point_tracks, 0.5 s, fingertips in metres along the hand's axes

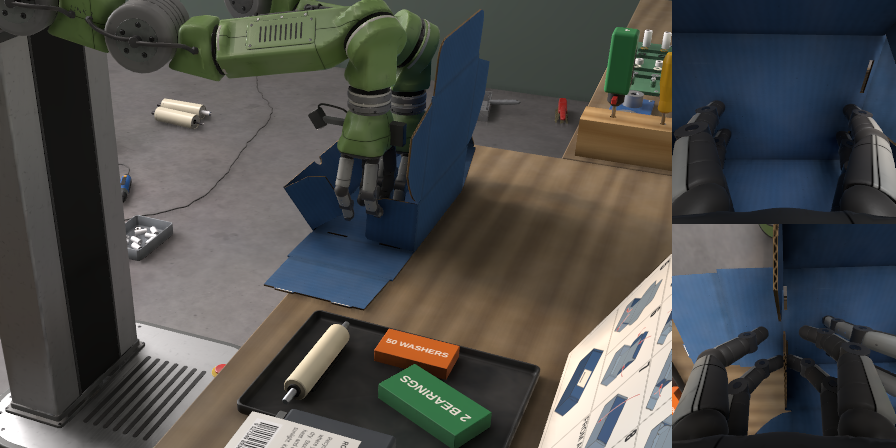R 45 -26 1341, 0 89 46, 41 -42 81, 33, tips 18 -25 146, 18 25 147, -18 8 143, -18 -6 143. L 106 -42 1475, 0 89 46, 42 -42 80, 126, tips 18 74 146, 18 -74 146, -18 -74 146, -18 74 147. Base. Camera 1409, 1 -89 -46
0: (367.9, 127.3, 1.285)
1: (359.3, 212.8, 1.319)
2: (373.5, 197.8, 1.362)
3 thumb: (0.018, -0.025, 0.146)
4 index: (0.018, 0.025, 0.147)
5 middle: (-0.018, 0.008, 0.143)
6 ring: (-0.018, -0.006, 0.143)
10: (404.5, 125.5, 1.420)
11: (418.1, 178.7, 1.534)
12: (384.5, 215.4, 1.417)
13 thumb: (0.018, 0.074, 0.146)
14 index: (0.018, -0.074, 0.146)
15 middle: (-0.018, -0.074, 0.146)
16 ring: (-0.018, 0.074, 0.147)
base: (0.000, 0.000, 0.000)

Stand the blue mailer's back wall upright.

0: (369.6, 129.3, 1.284)
1: (360.5, 214.7, 1.319)
2: (374.6, 199.7, 1.362)
3 thumb: (0.018, -0.024, 0.146)
4 index: (0.018, 0.025, 0.146)
5 middle: (-0.018, -0.005, 0.138)
6 ring: (-0.018, 0.006, 0.137)
10: (398.7, 91.6, 1.406)
11: (411.1, 148.3, 1.519)
12: (379.1, 181.8, 1.404)
13 thumb: (0.019, 0.073, 0.147)
14 index: (0.018, -0.066, 0.149)
15 middle: (-0.018, -0.072, 0.147)
16 ring: (-0.018, 0.073, 0.146)
